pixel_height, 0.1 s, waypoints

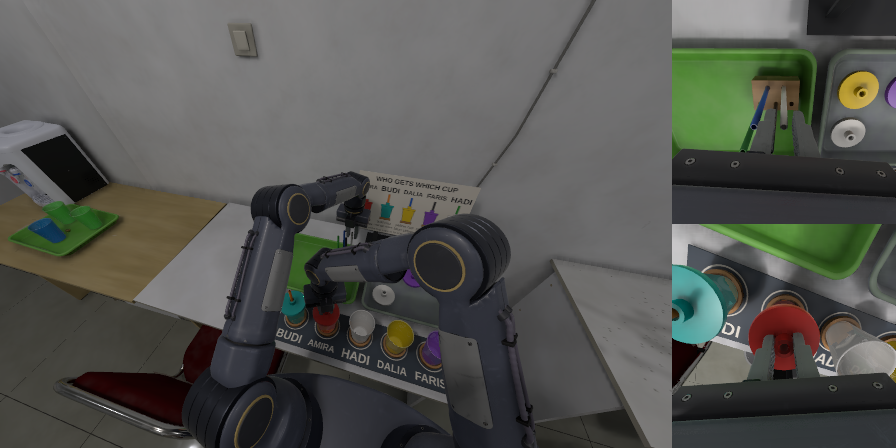R -30 663 308, 0 100 0, 99 0 16, 21. L 61 618 579, 0 100 0, 94 0 -35, 18. Base. Camera 788, 0 70 72, 100 0 0

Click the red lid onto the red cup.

R325308126500500500515 L351233170500500500482 B500500500
